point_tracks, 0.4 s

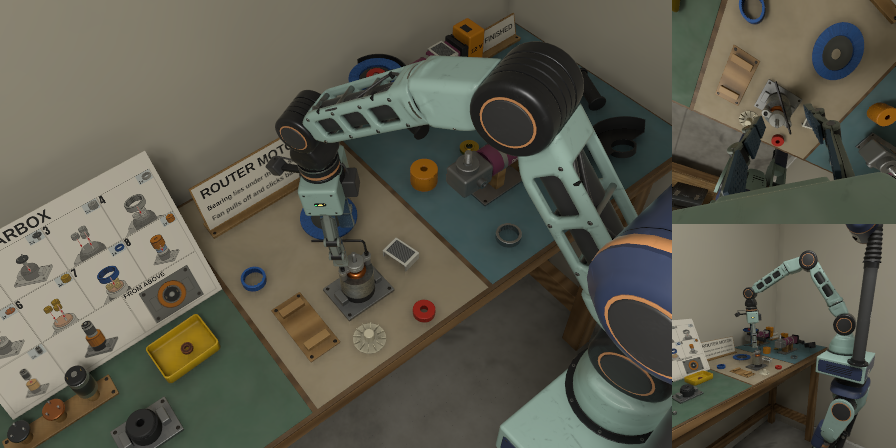R 11 23 1204, 19 59 78, 13 -80 58, 70. Base. Camera 1118, -10 -60 -80
0: (327.7, 192.6, 1.111)
1: (338.4, 258.5, 1.178)
2: (344.8, 215.7, 1.230)
base: (0.000, 0.000, 0.000)

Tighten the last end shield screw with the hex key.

0: (327.4, 192.0, 1.111)
1: (340.7, 243.3, 1.196)
2: (342.9, 229.5, 1.213)
